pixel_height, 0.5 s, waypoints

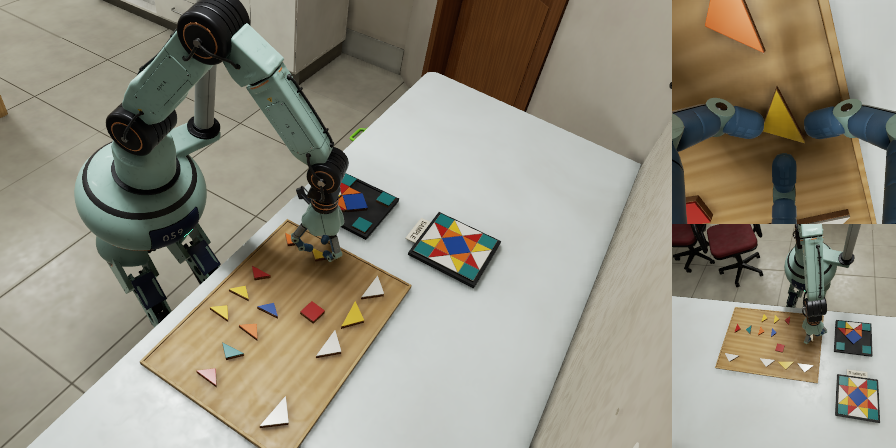R 42 1005 885, -1 100 0, 99 1 12, 32, tips 0 -24 133, 21 12 133, -20 12 132. Base. Camera 1036, 6 72 69, 100 -8 0

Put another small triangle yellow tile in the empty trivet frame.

R318252028499508499501t500500500i500500500m500500500 B500500500
